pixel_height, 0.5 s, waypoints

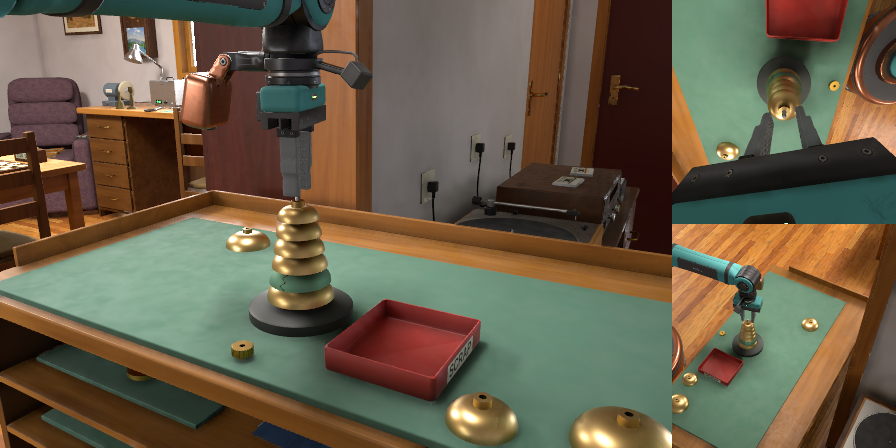R -51 153 702, -1 100 0, -26 0 -97, 32. Camera 341, 0 28 96, 100 1 0

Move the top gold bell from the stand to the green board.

R296195172500500500500
